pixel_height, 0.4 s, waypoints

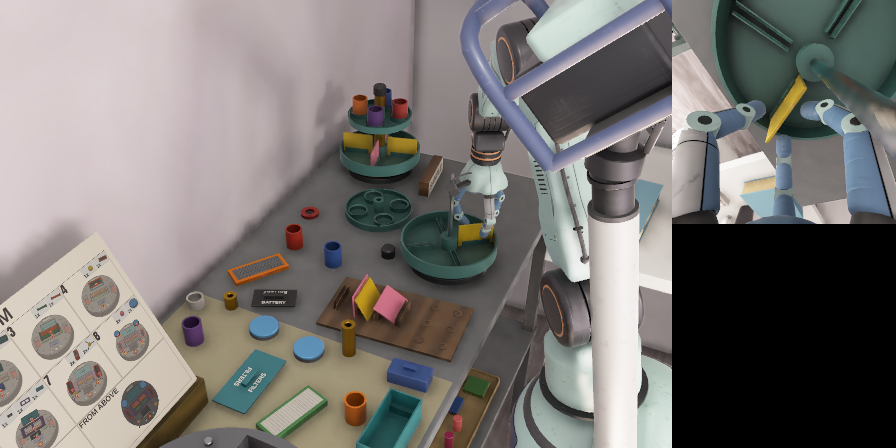R 266 938 1308, -1 100 -4, -15 4 99, 41, tips 0 -30 146, 24 14 147, -24 13 146. Base. Camera 1025, -2 58 81, 100 3 0

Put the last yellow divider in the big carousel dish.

R478221088500501499503t500500500i502501500m497502500
